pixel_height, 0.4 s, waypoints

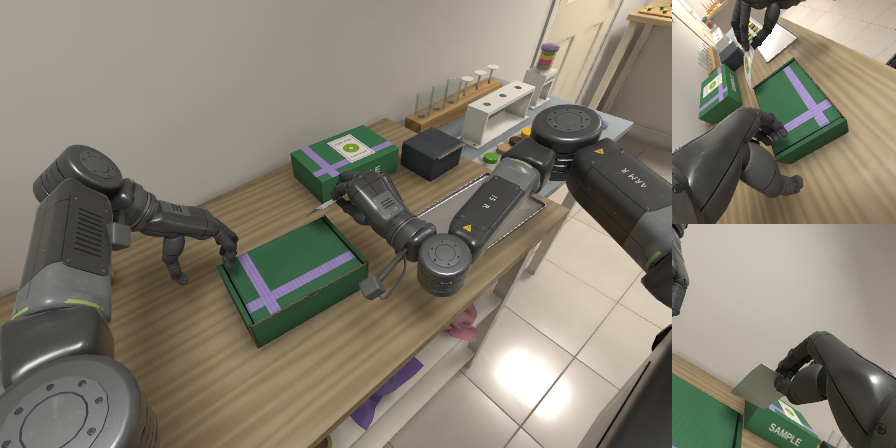R -9 406 479, -48 53 70, -34 -85 41, 0, tips 15 41 123, 21 52 125, 4 53 124, -13 48 121, -28 50 109. L -235 456 367, -3 99 -11, -84 -8 -54, 60, tips 15 -9 124, 21 -84 125, 4 -84 125, -12 -85 122, -28 -86 109. Base. Camera 585, -3 70 71, 100 4 0

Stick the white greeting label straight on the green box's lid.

R291225179501501499500t501507498i500495498m500497498r500500500l500500500 L205268129500500500500t500500500i500500500m500500500r500500500l500500500 B500500500
